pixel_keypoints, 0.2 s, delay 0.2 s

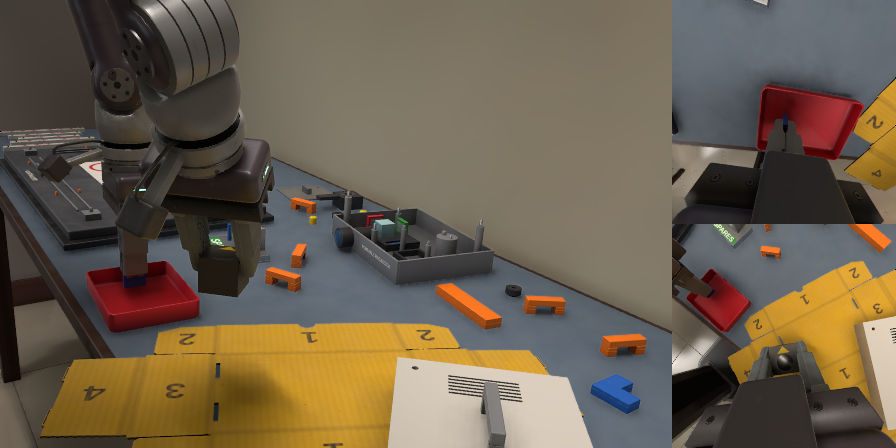R -101 28 608, 2 70 72, 99 11 -13, 36. L -253 49 829, -6 95 31, 49 30 -82, 5. Base. Camera 360, 6 -95 -31

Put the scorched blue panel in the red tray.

R368394500365540499414549501 L294428503300571505296562500
